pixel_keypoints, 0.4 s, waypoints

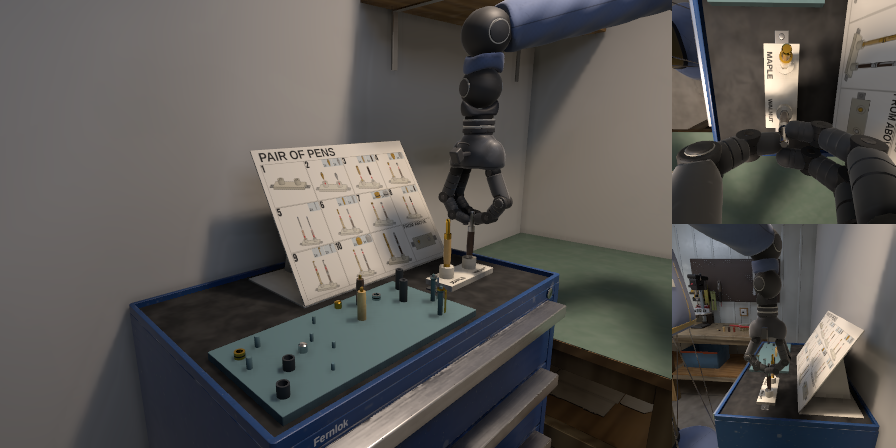R 282 -4 870, 3 97 24, -62 -17 76, 0, tips 0 -12 159, 15 10 161, -15 2 157. Base. Camera 312, -2 -97 -23

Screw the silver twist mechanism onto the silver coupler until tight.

R639408500641498496630495503t500496500i500504500m500504500 B500500500
